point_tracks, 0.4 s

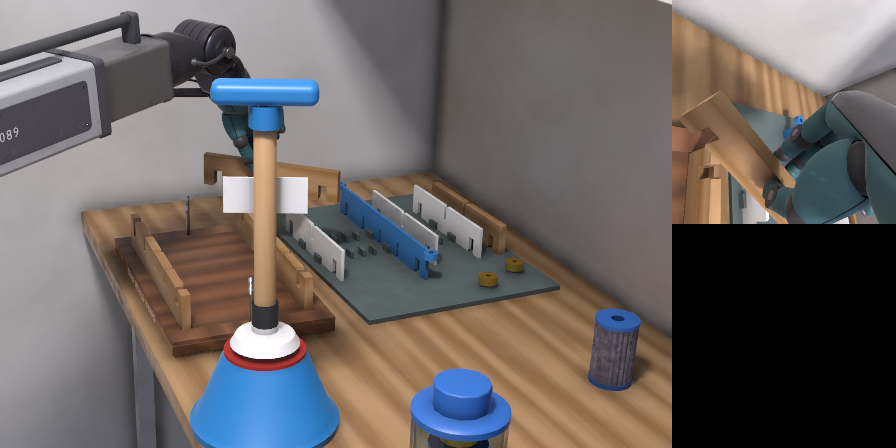R -118 -91 1675, 24 92 30, 25 -36 90, 7, tips 16 38 121, 23 60 122, 6 59 123, -8 28 64, -17 31 57. Base. Camera 683, 2 -93 -37
0: (235.0, 84.9, 1.639)
1: (253.2, 164.9, 1.663)
2: (259.0, 159.3, 1.687)
3: (0.016, 0.038, 0.121)
4: (0.023, 0.060, 0.122)
5: (0.006, 0.059, 0.123)
6: (-0.008, 0.028, 0.064)
7: (-0.017, 0.031, 0.057)
base: (0.000, 0.000, 0.000)

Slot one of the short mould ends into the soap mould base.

0: (196.2, 89.0, 1.617)
1: (219.0, 167.3, 1.653)
2: (219.3, 162.9, 1.671)
3: (0.016, 0.052, 0.115)
4: (0.022, 0.054, 0.121)
5: (0.005, 0.050, 0.118)
6: (-0.008, 0.029, 0.063)
7: (-0.016, 0.031, 0.058)
